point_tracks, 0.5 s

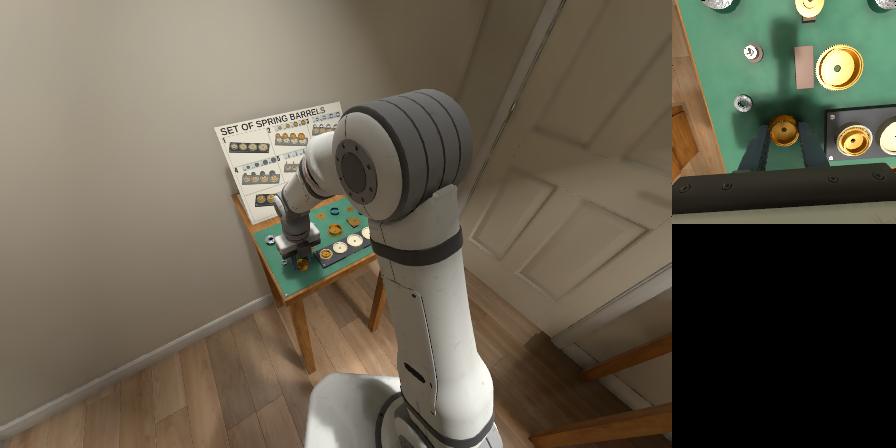R -101 113 714, 0 71 70, 85 -37 38, 33. Base. Camera 595, 0 -72 -70
0: (296.3, 233.4, 0.630)
1: (292.4, 265.2, 0.704)
2: (308.8, 257.5, 0.724)
base: (0.000, 0.000, 0.000)

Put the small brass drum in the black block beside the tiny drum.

0: (299.1, 226.9, 0.619)
1: (295.4, 259.7, 0.694)
2: (310.9, 252.5, 0.713)
